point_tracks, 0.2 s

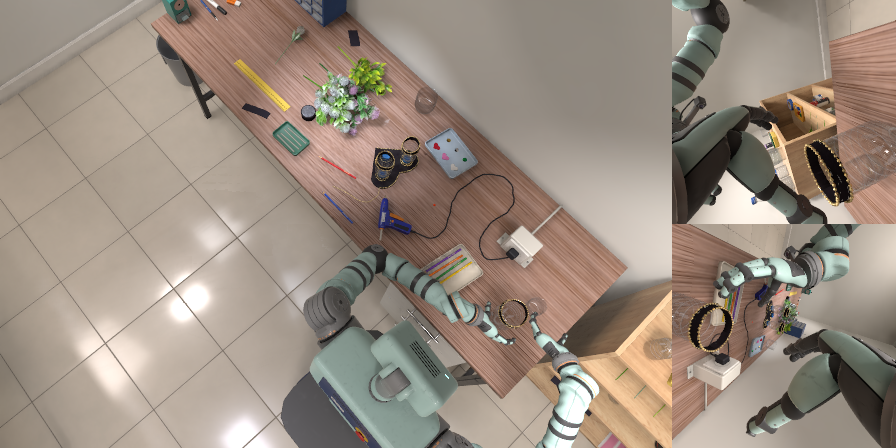R 602 290 1422, 45 -46 77, -83 -53 17, 81, tips 12 -9 103, 18 88 105, 4 88 105. L 501 297 1535, 72 -16 67, -45 -85 28, 81, tips 13 22 96, 18 -101 97, 3 -102 98. Base. Camera 1753, 1 -32 -95
0: (542.7, 353.6, 1.330)
1: (564.5, 335.7, 1.413)
2: (532.2, 315.7, 1.431)
3: (0.012, -0.009, 0.103)
4: (0.018, 0.088, 0.105)
5: (0.004, 0.088, 0.105)
10: (478.5, 332.5, 1.455)
11: (490.7, 305.8, 1.549)
12: (508.5, 335.7, 1.521)
13: (0.013, 0.022, 0.096)
14: (0.018, -0.101, 0.097)
15: (0.003, -0.102, 0.098)
base: (0.000, 0.000, 0.000)

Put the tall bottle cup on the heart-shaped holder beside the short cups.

0: (542.6, 353.7, 1.330)
1: (564.5, 335.8, 1.413)
2: (532.1, 315.8, 1.430)
4: (0.018, 0.087, 0.105)
10: (478.9, 331.6, 1.459)
11: (491.1, 305.1, 1.553)
12: (508.8, 334.9, 1.525)
13: (0.013, 0.023, 0.097)
